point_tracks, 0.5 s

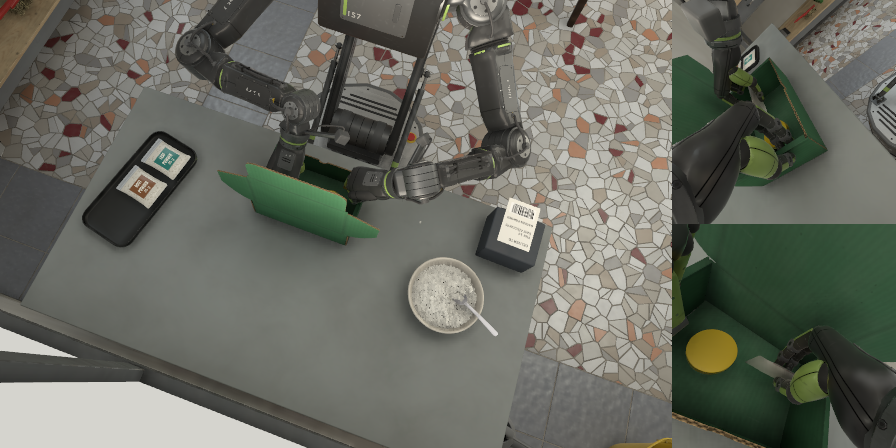R -104 -85 1156, -4 30 95, -36 88 -30, 8, tips 14 37 124, 24 59 125, 6 60 124, -10 43 56, -22 41 51. L 63 -75 1138, -5 31 95, 94 34 -6, 4, tips 15 -37 124, 24 -56 126, 6 -56 125, -10 -43 56, -22 -42 51. Base. Camera 1134, 4 -31 -95
0: (288.6, 166.4, 1.042)
1: (293.5, 182.3, 1.160)
2: (289.0, 192.3, 1.152)
3: (0.014, 0.037, 0.124)
4: (0.024, 0.059, 0.125)
5: (0.006, 0.060, 0.124)
6: (-0.010, 0.043, 0.056)
7: (-0.022, 0.041, 0.051)
10: (367.8, 170.2, 1.024)
11: (366.9, 192.9, 1.137)
12: (357.2, 189.4, 1.139)
13: (0.015, -0.037, 0.124)
14: (0.024, -0.056, 0.126)
15: (0.006, -0.056, 0.125)
16: (-0.010, -0.043, 0.056)
17: (-0.022, -0.042, 0.051)
base: (0.000, 0.000, 0.000)

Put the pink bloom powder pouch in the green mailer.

0: (289.5, 170.2, 1.065)
1: (294.6, 184.5, 1.184)
2: (289.3, 196.3, 1.174)
3: (0.014, 0.033, 0.124)
4: (0.024, 0.063, 0.125)
5: (0.006, 0.064, 0.125)
10: (367.8, 170.1, 1.024)
11: (366.1, 192.6, 1.137)
12: (358.1, 189.7, 1.138)
13: (0.017, -0.060, 0.114)
14: (0.021, -0.044, 0.121)
15: (0.005, -0.046, 0.119)
